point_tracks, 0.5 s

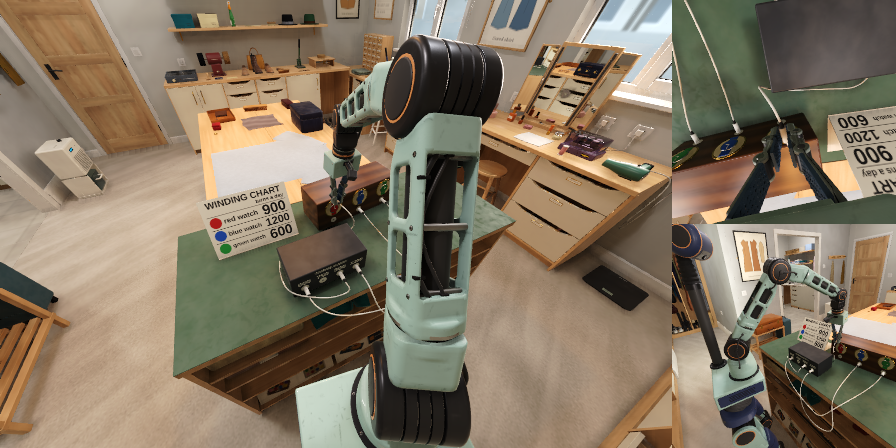R 4 -90 778, -9 62 78, -84 38 -40, 11. Camera 1558, 0 -71 -70
0: (339.8, 169.3, 0.685)
1: (339.8, 195.8, 0.784)
2: (332.4, 198.7, 0.772)

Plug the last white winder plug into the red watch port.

0: (341.9, 192.0, 0.748)
1: (340.5, 214.0, 0.846)
2: (336.1, 215.9, 0.838)
